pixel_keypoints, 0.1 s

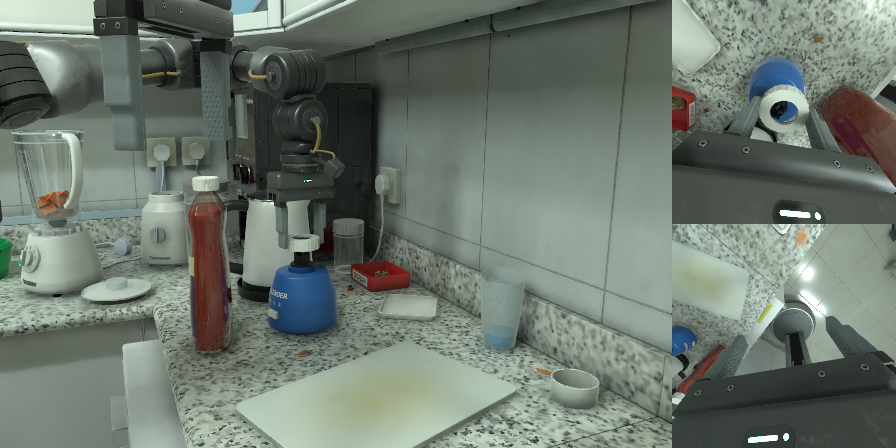R -122 -73 439, 0 98 20, -29 19 -94, 110. L -62 26 1015, 0 98 20, -85 10 -52, 61. Base. Camera 397, 0 -98 -20

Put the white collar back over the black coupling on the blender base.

R333124500 L464420521452523516478513525 B500500500
